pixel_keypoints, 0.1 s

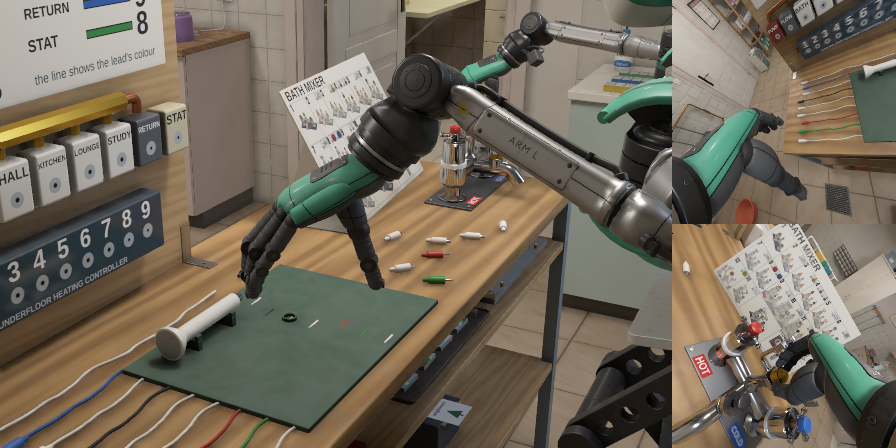R 287 -229 1914, -9 85 52, -100 -8 -5, 22, tips 15 27 125, 24 64 126, 6 64 126, -10 40 66, -22 39 59. L -20 53 895, 0 93 37, 100 1 -1, 96, tips 15 12 123, 21 -106 124, 4 -106 125, -13 -107 122, -28 -104 102. Base. Camera 648, 0 -93 -36

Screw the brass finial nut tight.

R644257500639338500628336501t502516495i499495497m500495496r500500497l501500497 L478406500
